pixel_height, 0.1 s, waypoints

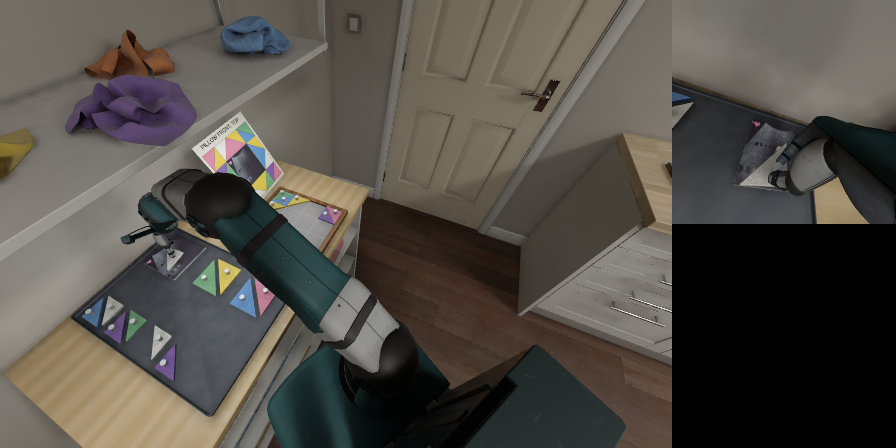R -509 679 468, 1 97 -26, -64 20 74, 3, tips 15 34 124, 16 60 126, 6 43 71. Base. Camera 769, 0 76 65, 100 0 0

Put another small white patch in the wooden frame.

R210235090508496492497t500503500i500498499m500500500 B500500500
